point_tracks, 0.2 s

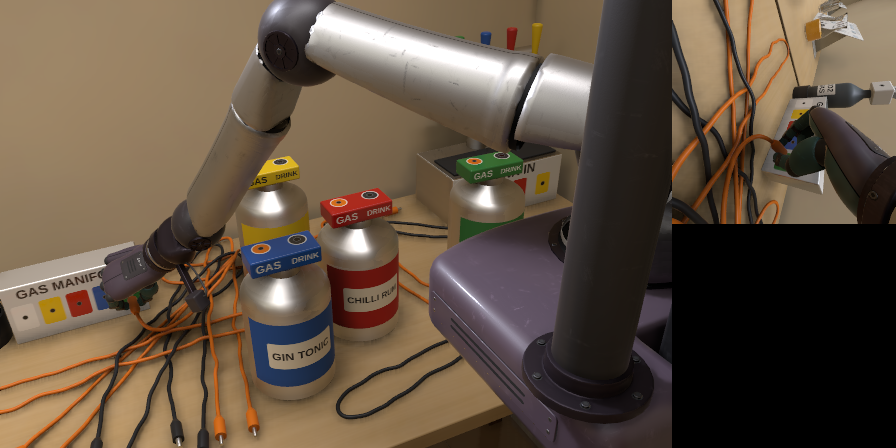R -334 130 1066, -18 44 88, -92 23 -31, 3, tips 15 34 125, 16 60 125, 6 45 62, -10 43 56, -22 42 51. Base. Camera 1464, -5 -87 -50
0: (124.9, 274.6, 0.960)
1: (139.4, 299.8, 1.069)
2: (125.0, 303.6, 1.062)
3: (0.015, 0.034, 0.125)
4: (0.016, 0.060, 0.125)
5: (0.006, 0.045, 0.062)
6: (-0.010, 0.043, 0.056)
7: (-0.022, 0.042, 0.051)
base: (0.000, 0.000, 0.000)

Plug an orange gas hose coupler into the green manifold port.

0: (125.0, 274.5, 0.960)
1: (138.5, 300.0, 1.069)
2: (126.1, 303.2, 1.063)
3: (0.017, 0.048, 0.120)
4: (0.018, 0.046, 0.121)
6: (-0.010, 0.043, 0.055)
7: (-0.021, 0.042, 0.051)
